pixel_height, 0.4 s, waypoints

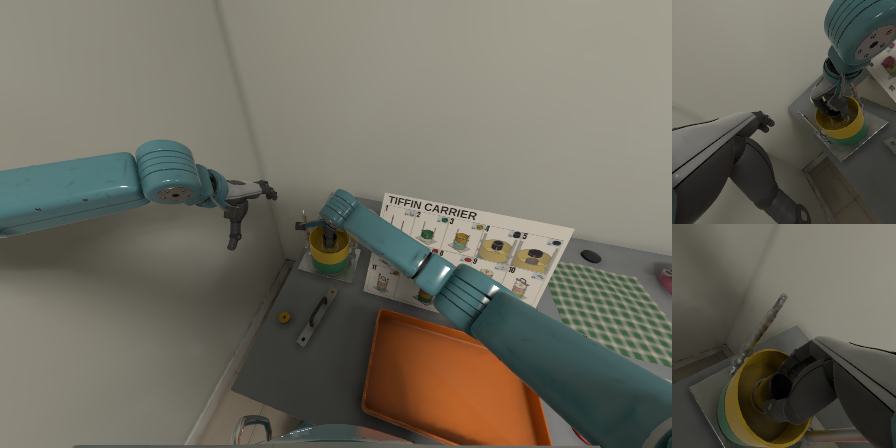R -19 514 439, -7 100 -5, 0 5 100, 36, tips 16 19 124, 21 71 126, 4 70 125. L -184 370 361, 0 100 0, -30 0 -95, 96, tips 15 37 106, 21 -130 107, 4 -130 108. Base. Head 0 46. Camera 628, 0 72 69, 100 0 0

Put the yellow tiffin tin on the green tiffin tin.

R329238107501500499486t501517497i499490498m501494498 L255222258t500500500i500500500m500500500 B500500500 E501500
